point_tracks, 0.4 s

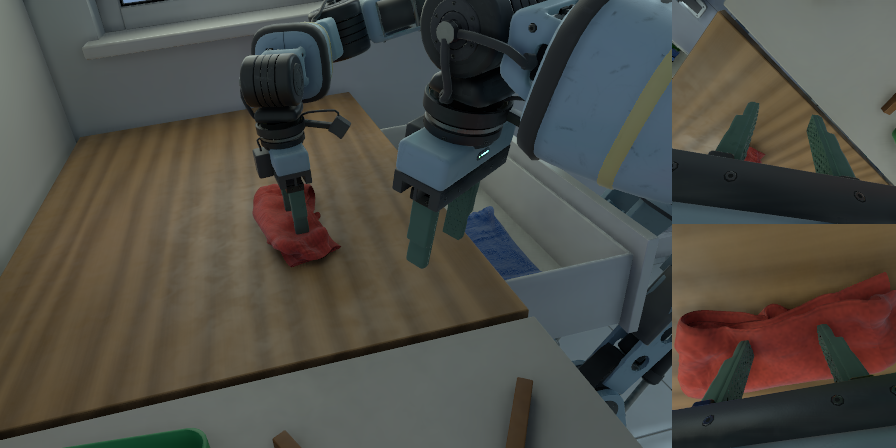R -62 -16 835, 11 85 51, 28 47 -84, 66. L 98 14 523, -5 78 63, -69 43 -59, 50. Base. Camera 1225, -10 -85 -51
0: (282.3, 140.6, 0.773)
1: (288.9, 200.8, 0.871)
2: (301.1, 225.9, 0.799)
10: (460.5, 127.3, 0.448)
11: (414.8, 254.5, 0.502)
12: (456.6, 222.0, 0.544)
base: (0.000, 0.000, 0.000)

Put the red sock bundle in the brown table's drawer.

0: (282.5, 143.0, 0.773)
1: (290.4, 205.8, 0.862)
2: (299.6, 224.9, 0.808)
10: (459.5, 127.3, 0.448)
11: (414.0, 254.5, 0.502)
12: (455.9, 222.0, 0.544)
